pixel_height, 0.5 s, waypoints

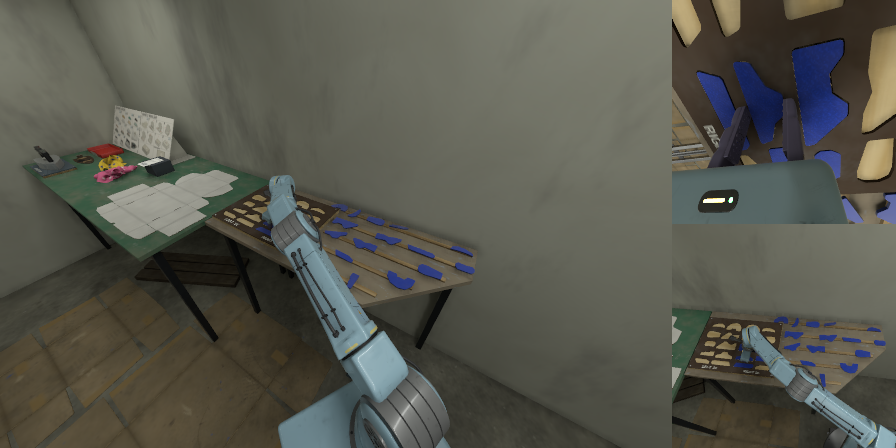R -253 585 774, -29 94 19, 52 -1 86, 39. Head -26 38. Camera 620, 0 62 79, 100 0 0

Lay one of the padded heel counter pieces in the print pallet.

R277220034500500500515
